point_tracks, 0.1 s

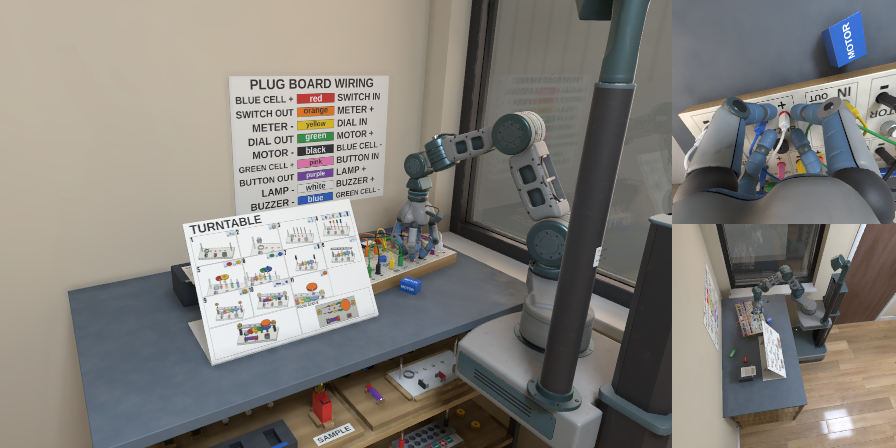R 231 80 1432, -2 94 33, -95 -12 28, 32, tips 0 -25 158, 25 0 157, 0 25 157, -28 0 157. Base. Camera 610, 2 -94 -33
0: (415.9, 211.6, 1.393)
1: (421.8, 251.3, 1.425)
2: (404.2, 249.0, 1.439)
3: (0.000, -0.025, 0.158)
4: (0.025, 0.000, 0.157)
5: (0.000, 0.025, 0.157)
6: (-0.028, 0.000, 0.157)
base: (0.000, 0.000, 0.000)

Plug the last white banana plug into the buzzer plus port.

0: (416.2, 208.4, 1.391)
1: (421.8, 248.3, 1.423)
2: (404.8, 246.1, 1.437)
4: (0.025, 0.000, 0.158)
6: (-0.031, 0.000, 0.158)
